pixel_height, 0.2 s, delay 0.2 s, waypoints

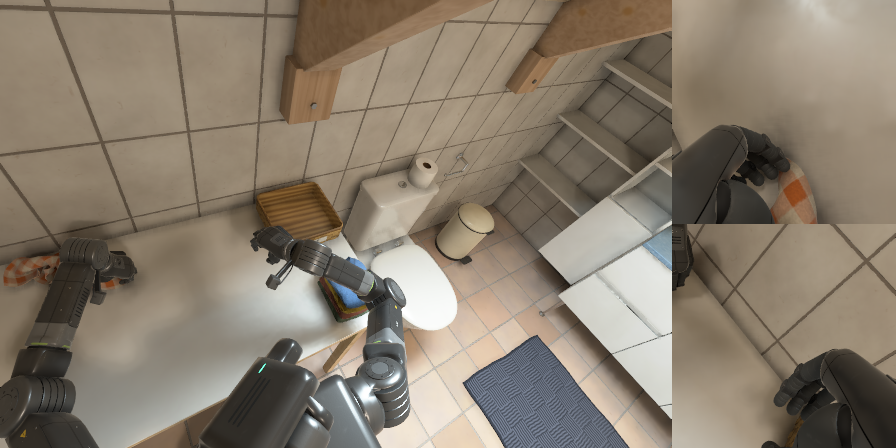R -17 801 510, -15 96 23, -74 -26 61, 32, tips 15 23 124, 21 71 126, 4 71 125, -13 72 122, -28 74 109. L -433 961 454, -55 84 0, -72 -47 -51, 60, tips 15 -9 124, 21 -84 126, 4 -85 125, -13 -85 122, -28 -86 109. Base. Camera 994, 18 76 62, 97 -23 0

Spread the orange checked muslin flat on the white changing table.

R263253193500500500499t500500500r500499500l500499500 L110281027502504498479t501485499i500507500m500506500r500509500l500507500 B500500500
